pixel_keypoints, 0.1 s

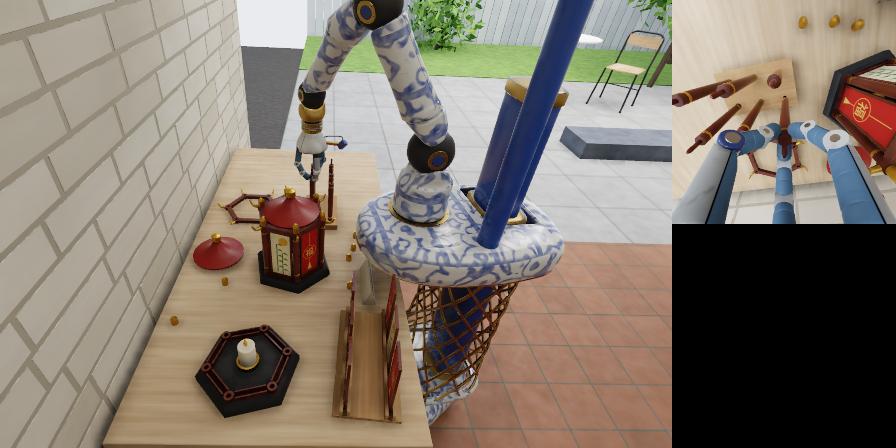R -72 -147 1161, -3 80 61, -65 44 -62, 10, tips 0 -12 146, 12 7 146, -12 7 146. Base. Camera 765, 4 -80 -60

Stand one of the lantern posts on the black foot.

R474372496477425494473429499t500512493i485491491m516490490 B500500500
